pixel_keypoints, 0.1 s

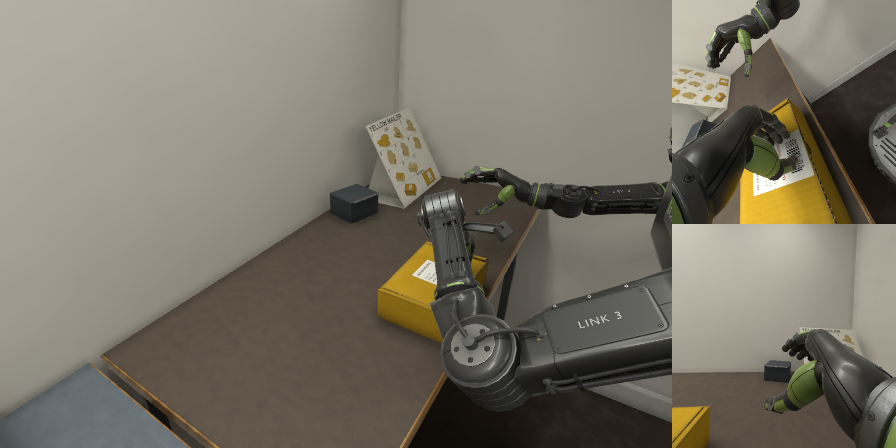R 354 -75 1043, -87 39 31, -32 -91 25, 80, tips 15 -1 124, 21 94 125, 4 94 125, -13 95 121, -28 96 107. L 267 106 870, 5 88 47, -53 43 -73, 29, tips 18 -25 124, 21 -69 125, 4 -69 125, -13 -70 122, -27 -72 109. Base. Camera 1396, -4 -88 -46

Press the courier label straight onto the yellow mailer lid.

R681426500641479501627432499t500499500i500500500m500500500r500500500l500499501 L623500506614582503622562508t496501500i500499500m500500500l500500500 B500500500
